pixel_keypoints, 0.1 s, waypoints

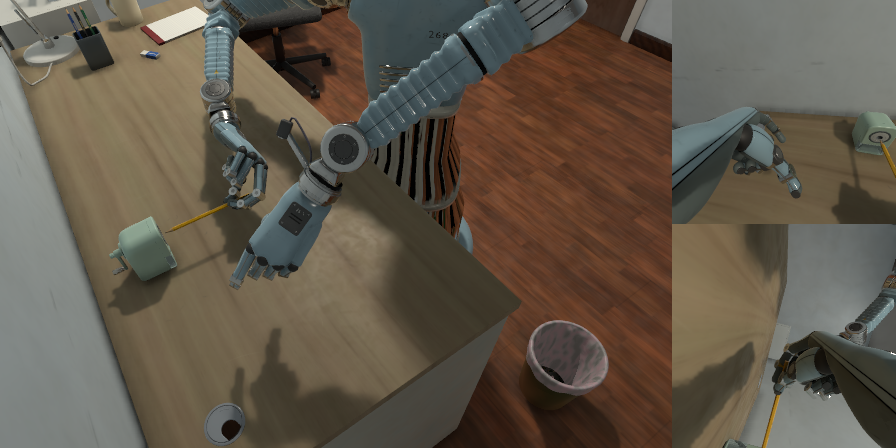R -202 -46 918, -46 88 -14, 82 35 -46, 0, tips 17 76 126, 25 90 127, 7 92 127, -9 65 58, -22 62 51. L -130 52 756, -29 24 93, 51 -78 36, 47, tips 16 -40 127, 16 -138 128, 7 -69 82, -9 -63 72, -20 -61 63. Camera 1487, -6 -64 -77

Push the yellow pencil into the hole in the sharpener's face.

R424389499392464499399469499t500504499i500499500m499496498r500500500l501499501 L431523500433519501407573499t500500500i500500500m500500500r500500498l501500500
